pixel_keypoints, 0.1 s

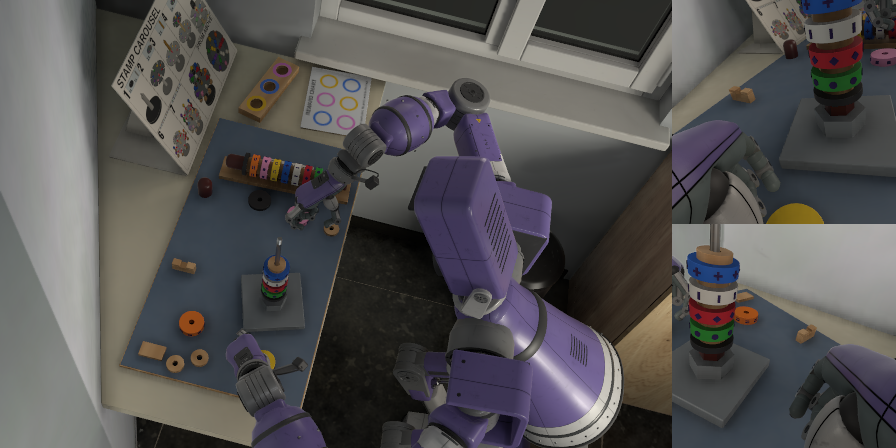R -48 11 1707, -5 78 62, -97 11 -21, 27, tips 16 18 106, 16 76 108, 6 44 74, -10 40 66. L -152 273 1590, 16 33 93, 61 71 -36, 38, tips 15 -10 115, 15 -83 115, 6 -43 74, -10 -40 66. Base. Camera 1539, 12 -53 -84

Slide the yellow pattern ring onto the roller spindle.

R488435528497497529477503527t500500500i500501500m500500499r500500500 L409683500432714501417685499t500499500i500500500m500500500r500500500 B500500500
